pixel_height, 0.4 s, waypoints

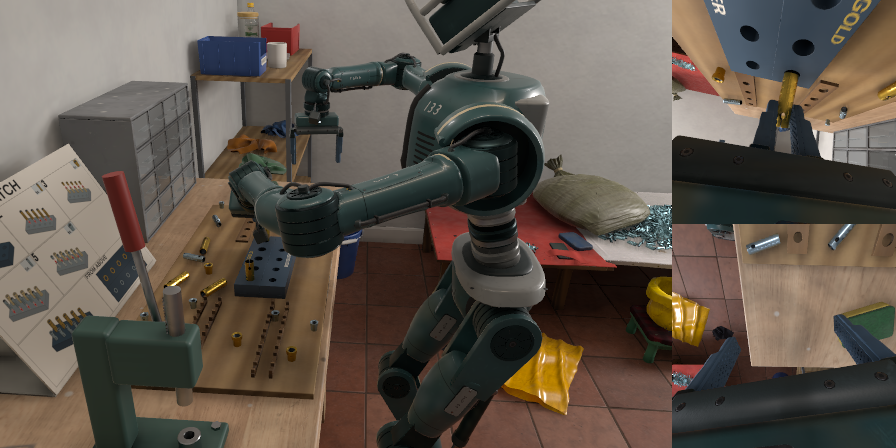R -42 466 1409, 0 100 0, -98 0 -19, 110. L -144 512 1100, 5 72 70, -100 1 6, 16. Base. Camera 598, 1 42 91, 100 -3 0

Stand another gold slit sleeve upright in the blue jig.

R315157133500500501500 L264223082527500498484 B500500500
